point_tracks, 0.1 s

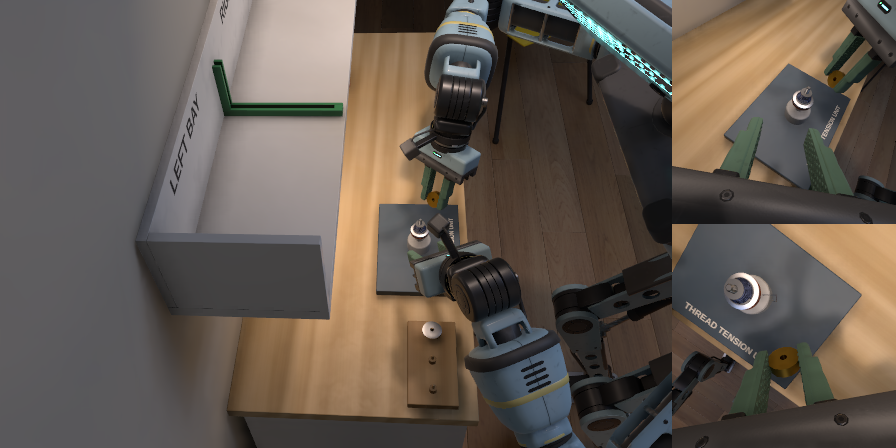R 179 -48 1230, -9 74 66, -71 -51 48, 27. L 150 47 1094, -23 -19 95, 94 -29 17, 42. Base. Camera 1020, -6 -62 -78
0: (446.6, 142.0, 1.151)
1: (443.8, 202.8, 1.219)
2: (423.7, 190.1, 1.242)
10: (457.7, 271.5, 0.979)
11: (445.1, 246.7, 1.099)
12: (409.8, 258.0, 1.088)
base: (0.000, 0.000, 0.000)

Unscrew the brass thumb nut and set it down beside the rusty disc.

0: (451.8, 137.0, 1.164)
1: (437.0, 197.9, 1.226)
2: (428.2, 192.5, 1.235)
10: (457.5, 271.7, 0.979)
11: (444.9, 246.8, 1.099)
12: (409.6, 258.1, 1.088)
